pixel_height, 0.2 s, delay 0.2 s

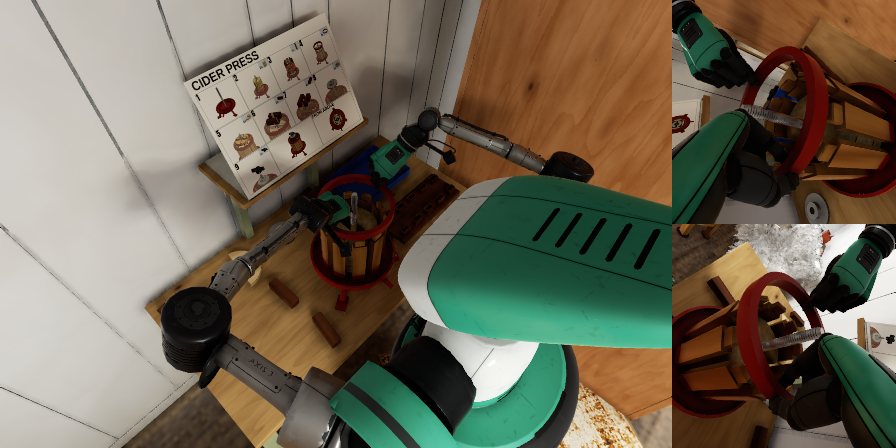R 109 841 769, -23 94 24, -70 1 -71, 0, tips 15 36 124, 16 56 125, 6 45 62, -10 42 56, -22 41 51. L -26 848 633, -24 94 25, -71 1 -71, 0, tips 15 -36 124, 16 -56 125, 7 -45 63, -11 -43 56, -22 -42 51. Base. Camera 1168, -1 80 60, 100 1 0

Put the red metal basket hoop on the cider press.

R378186316500500501500t503520493i504482491m500500500r500500500l501500500 L329227311501500500500t502479492i504519492m500500500r500500500l501500500 B500500500
